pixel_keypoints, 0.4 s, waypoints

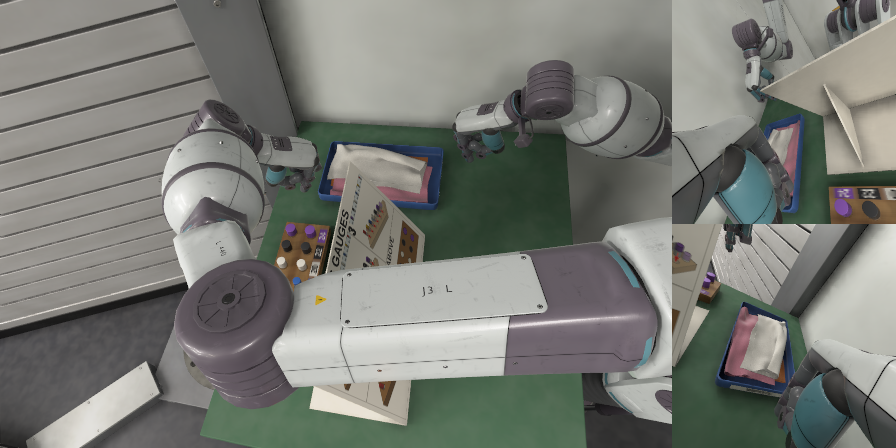R 315 -159 1049, 14 52 84, -82 -41 39, 0, tips 30 55 100, 26 59 154, 8 54 93. L -73 -85 980, 10 44 89, -94 34 -6, 0, tips 30 -54 100, 26 -60 154, 8 -55 93. Base. Camera 945, -14 -52 -84

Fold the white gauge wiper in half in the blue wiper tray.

R656341499652400499644394500t500500500i500500500m500500500 L439432449446479455455472457t500499500i500501500m501500500 B500500500
